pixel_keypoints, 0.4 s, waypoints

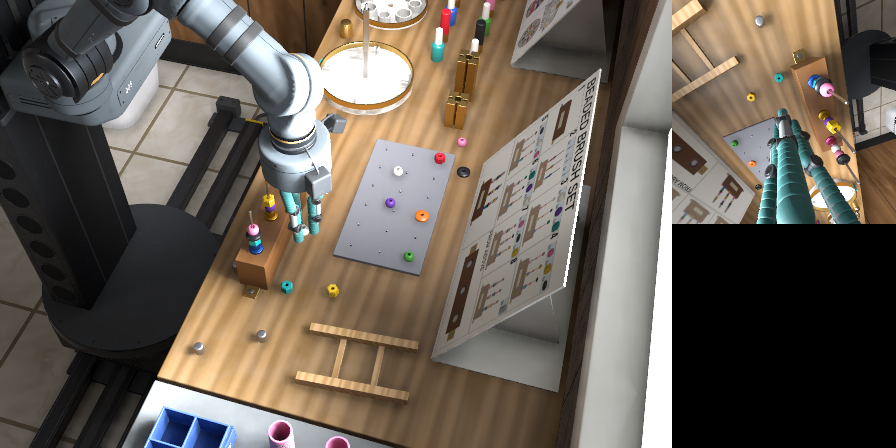R -51 5 1295, 3 62 78, -100 6 -1, 16. Base. Camera 1122, -2 -62 -78

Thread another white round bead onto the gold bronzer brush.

R434338461451423465431425464
